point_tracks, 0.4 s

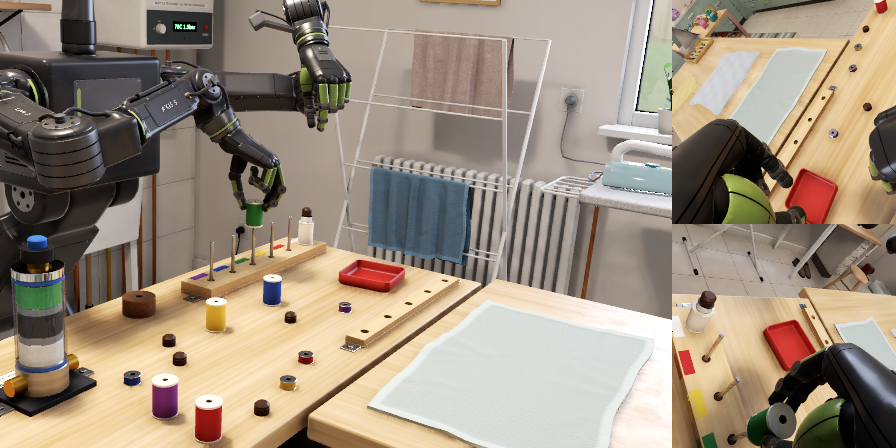R -145 -38 1390, -6 96 27, 99 2 16, 23, tips 15 27 124, 24 64 125, 7 65 125, -10 43 56, -22 42 51. L -35 -185 1403, -7 96 26, -50 -26 83, 8, tips 15 -30 125, 16 -64 126, 6 -43 74, -10 -40 66, -21 -39 59. Base. Camera 476, 6 -96 -26
0: (256.5, 135.4, 1.358)
1: (242.2, 201.6, 1.386)
2: (266.2, 202.1, 1.393)
3: (0.015, 0.027, 0.124)
4: (0.024, 0.064, 0.125)
5: (0.007, 0.065, 0.125)
6: (-0.010, 0.043, 0.056)
7: (-0.022, 0.042, 0.051)
10: (319.6, 53.1, 1.372)
11: (311.8, 119.6, 1.415)
12: (319.3, 122.0, 1.391)
13: (0.015, -0.030, 0.125)
14: (0.016, -0.064, 0.126)
15: (0.006, -0.043, 0.074)
16: (-0.010, -0.040, 0.066)
17: (-0.021, -0.039, 0.059)
base: (0.000, 0.000, 0.000)

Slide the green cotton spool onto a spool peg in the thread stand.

0: (255.9, 143.2, 1.362)
1: (245.9, 209.1, 1.391)
2: (261.5, 209.4, 1.396)
3: (0.017, 0.044, 0.119)
4: (0.022, 0.054, 0.122)
5: (0.006, 0.058, 0.122)
6: (-0.010, 0.044, 0.056)
10: (319.7, 53.2, 1.372)
11: (311.8, 119.6, 1.415)
12: (319.3, 122.0, 1.391)
14: (0.015, -0.064, 0.126)
